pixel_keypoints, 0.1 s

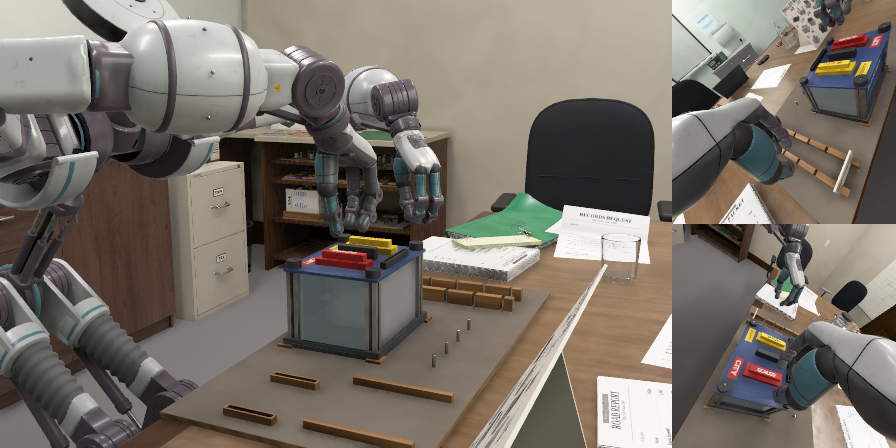R 17 -4 1196, 1 98 22, 61 -18 77, 30, tips 21 33 154, 34 83 154, 9 83 155. L 163 -21 1546, 1 98 22, -47 -18 86, 22, tips 22 -36 153, 34 -78 155, 9 -78 155. Base. Camera 1223, -1 -98 -21

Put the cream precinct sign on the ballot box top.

R497389454485513453509503455t500500500i500500500m500500500 L568411502562495498572500506t500489497i499505498m500506497 B500500500
